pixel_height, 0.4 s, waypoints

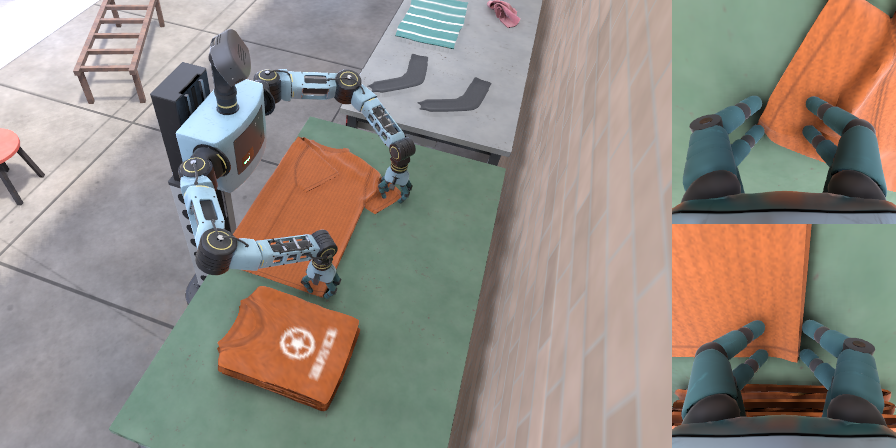R 11 1350 871, 0 100 0, 94 1 -34, 38, tips 19 -27 131, 19 27 131, -19 27 131, -19 -27 131. L 272 1350 1286, 0 100 0, -94 0 34, 45, tips 19 30 131, 19 -31 131, -19 -31 131, -19 30 131. Base. Camera 1366, 3 76 64, 100 -4 0

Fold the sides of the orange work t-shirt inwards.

R320287014499501499494t500505501i500496500m500496500r500504500 L393194011500500499494t500495501i500505500m500506501r500496500 B501500500
